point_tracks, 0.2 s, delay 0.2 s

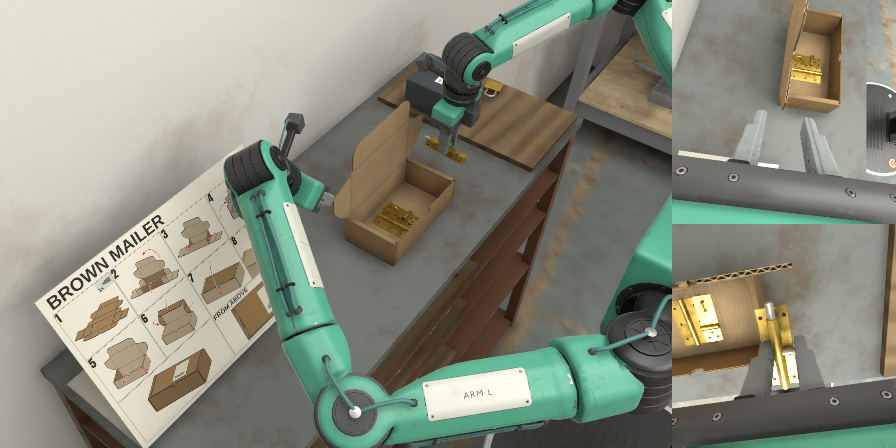R 222 -161 1438, -6 64 77, 59 -60 54, 21. L -33 -52 1236, 41 13 91, 80 44 -42, 35. Base. Camera 1891, 0 -68 -74
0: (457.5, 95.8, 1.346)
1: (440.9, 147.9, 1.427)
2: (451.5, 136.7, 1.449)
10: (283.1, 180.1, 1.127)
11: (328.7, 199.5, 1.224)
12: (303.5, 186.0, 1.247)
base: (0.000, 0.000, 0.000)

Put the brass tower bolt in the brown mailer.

0: (420.4, 127.8, 1.289)
1: (408.0, 176.9, 1.376)
2: (413.6, 171.1, 1.387)
10: (282.9, 180.2, 1.127)
11: (328.6, 199.6, 1.224)
12: (303.4, 186.1, 1.247)
